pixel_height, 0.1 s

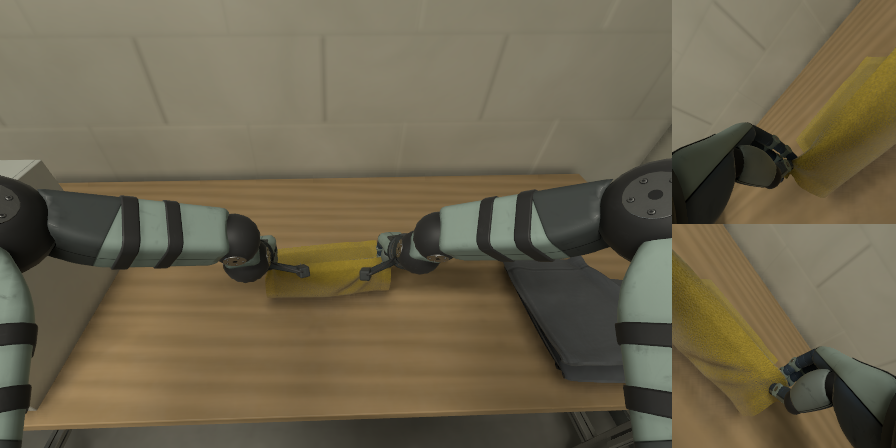R 107 544 450, 0 99 11, -13 -11 99, 0, tips 16 37 102, 19 50 105, 5 49 105, -11 43 102. L -138 537 435, -1 99 12, 12 12 -99, 0, tips 10 -42 100, 19 -46 105, 1 -47 106, -11 -40 103. Base. Head 0 43. Camera 662, 0 69 73, 100 0 0

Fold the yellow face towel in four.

R382255120502500500500t503528483i497479489m499490495r500500500 L271258125503500500500t508475483i497520489m503513493 B500500500
